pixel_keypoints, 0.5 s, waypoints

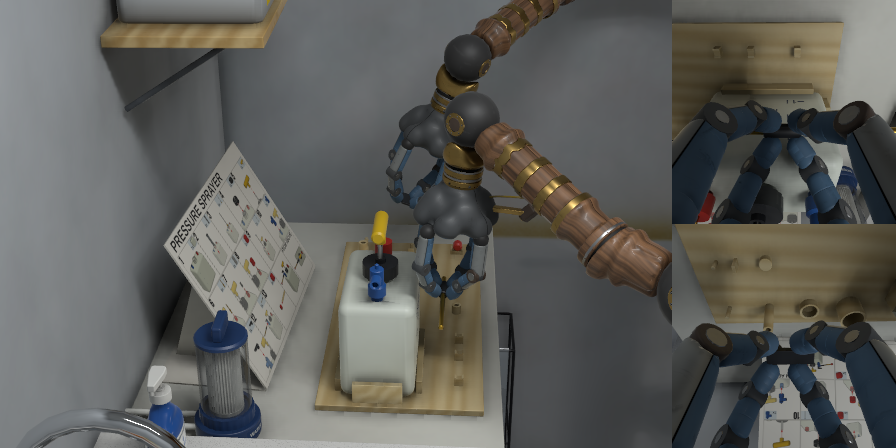R 133 -56 2074, -34 83 44, -73 6 -68, 22, tips 0 -21 179, 22 -1 178, -2 21 178, -22 2 179. L 172 95 1775, -10 88 46, 63 42 -66, 17, tips 0 18 178, 18 1 178, -1 -18 178, -19 -1 178. Base. Camera 1084, -3 -89 -45

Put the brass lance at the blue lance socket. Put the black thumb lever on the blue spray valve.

R598355440568439437558437440t500504498i496504498m503494497r508494496 L588503432582614436572604431t500496498i495497498m503504498r506505497 B500500500
